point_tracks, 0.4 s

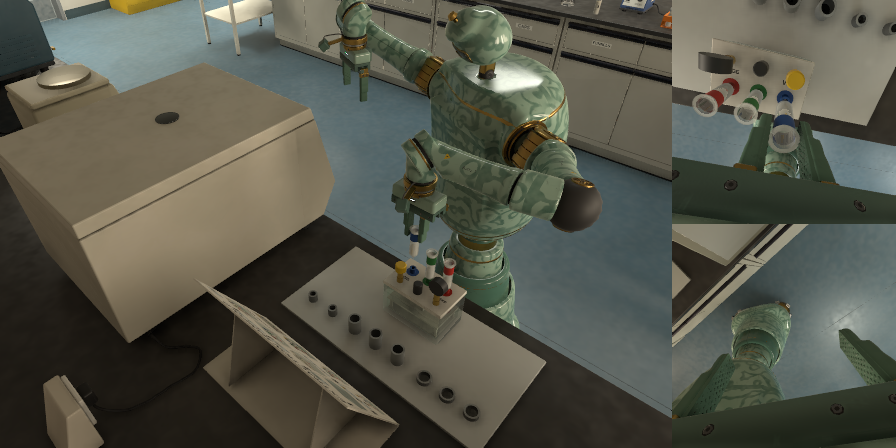R 55 -389 1443, 4 77 64, -36 -59 72, 110. L 178 20 1128, 3 77 63, -71 -43 56, 27. Base. Camera 990, -3 -77 -64
0: (353.5, 45.9, 1.366)
1: (363.1, 96.6, 1.396)
2: (345.5, 78.8, 1.490)
10: (418.5, 188.4, 1.052)
11: (406.2, 227.6, 1.141)
12: (422.8, 236.7, 1.115)
base: (0.000, 0.000, 0.000)

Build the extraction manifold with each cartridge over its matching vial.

0: (353.5, 46.0, 1.366)
1: (363.0, 96.7, 1.396)
2: (345.4, 78.9, 1.490)
10: (419.7, 197.0, 1.074)
11: (410.3, 236.0, 1.159)
12: (421.4, 242.2, 1.142)
